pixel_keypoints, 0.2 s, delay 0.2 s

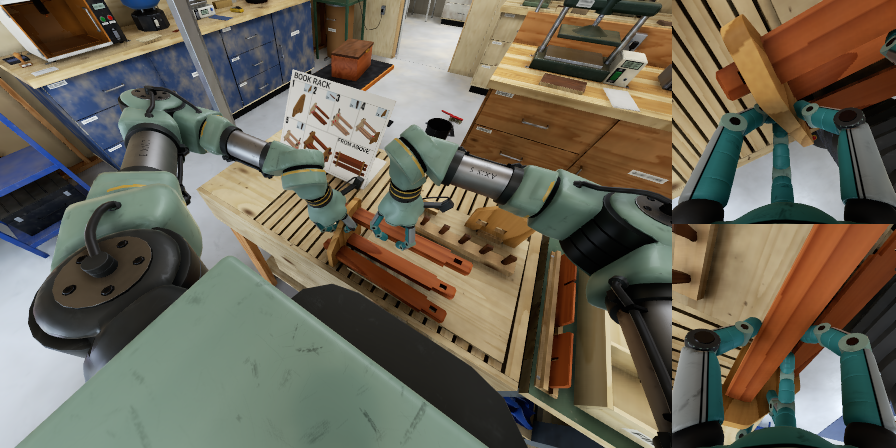R 147 29 569, 8 61 79, -59 67 -45, 40, tips 0 -35 147, 19 16 145, -19 16 144. L 11 6 613, 30 43 85, 83 33 -45, 8, tips 0 19 146, 7 -6 144, -3 -6 145. Base. Camera 613, 0 -59 -81

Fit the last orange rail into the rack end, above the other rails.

R567471506564503512551531506t500498500i502501500m497501500 L488470506511507497496498513t500471482i469520469m530522468 B500500500
